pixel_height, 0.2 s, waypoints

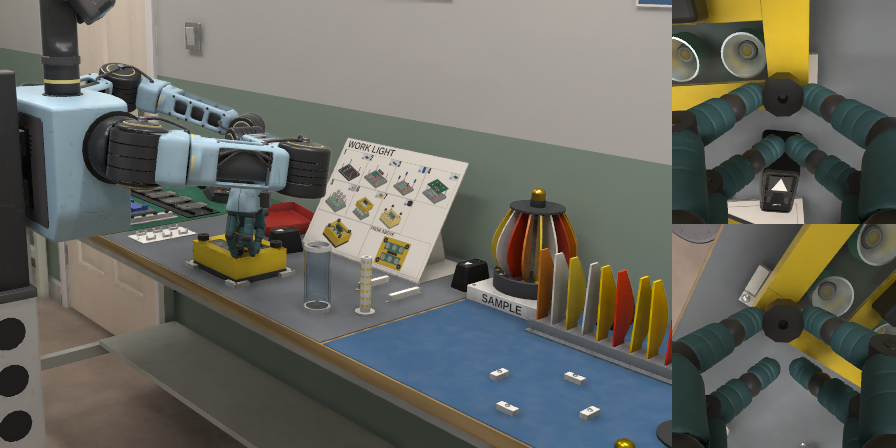R -176 528 1748, 0 100 -1, 25 1 97, 20, tips 19 -18 131, 19 18 131, -19 11 129, -19 -10 129. L -190 528 1931, 0 100 0, -59 0 81, 19, tips 18 17 131, 19 -19 131, -19 -7 127, -19 8 127. Base. Camera 604, 1 26 97, 100 -2 0

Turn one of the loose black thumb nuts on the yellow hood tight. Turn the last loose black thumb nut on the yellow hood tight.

R242249076500577500485t500513495i500480492m500488494r500511494 L248226076500578500485t500487495i500520492m500509496r500491496 B500500500
